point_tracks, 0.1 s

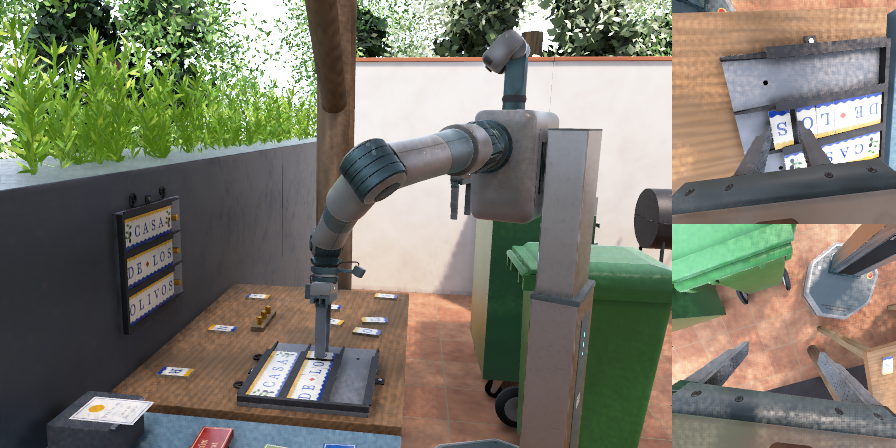R 477 -38 2079, -2 98 18, -56 14 -82, 128. L -34 304 1308, -4 100 -3, -14 -3 -99, 46. Base. Camera 1367, 1 -98 -18
0: (461.7, 181.8, 2.057)
1: (466.9, 210.8, 2.139)
2: (452.5, 215.6, 2.018)
10: (323.0, 299.4, 1.312)
11: (318.6, 352.2, 1.276)
12: (323.1, 346.8, 1.341)
base: (0.000, 0.000, 0.000)

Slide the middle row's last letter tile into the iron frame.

0: (462.0, 181.7, 2.056)
1: (467.1, 210.7, 2.138)
2: (452.7, 215.5, 2.017)
10: (322.4, 301.2, 1.299)
11: (317.7, 354.5, 1.262)
12: (322.4, 349.1, 1.327)
base: (0.000, 0.000, -0.001)
